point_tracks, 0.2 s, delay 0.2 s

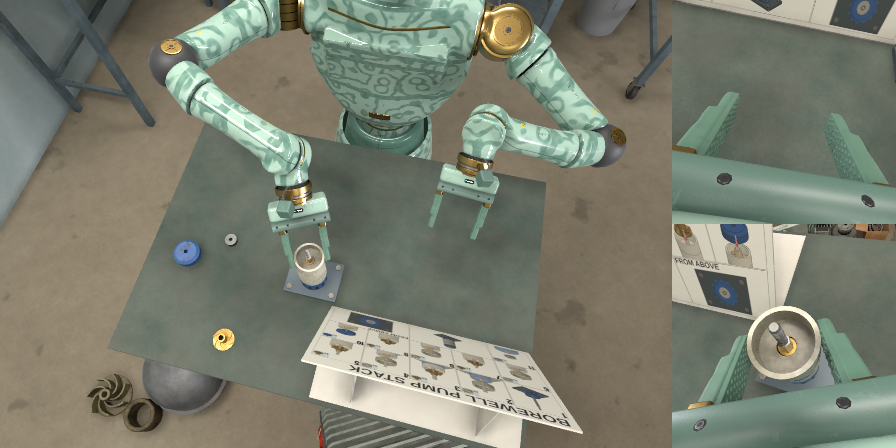R -53 65 911, 18 92 35, -98 21 -4, 59. L 244 6 962, -21 90 38, -95 -28 15, 78. Base. Camera 1821, -3 -40 -92
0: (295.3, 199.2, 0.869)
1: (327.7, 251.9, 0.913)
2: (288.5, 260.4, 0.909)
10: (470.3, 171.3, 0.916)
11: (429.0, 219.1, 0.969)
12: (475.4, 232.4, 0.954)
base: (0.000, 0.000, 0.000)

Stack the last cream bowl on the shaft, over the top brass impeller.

0: (295.5, 199.8, 0.869)
1: (331.4, 251.6, 0.914)
2: (284.8, 261.6, 0.909)
10: (470.2, 171.5, 0.916)
11: (428.8, 219.3, 0.969)
12: (475.3, 232.6, 0.954)
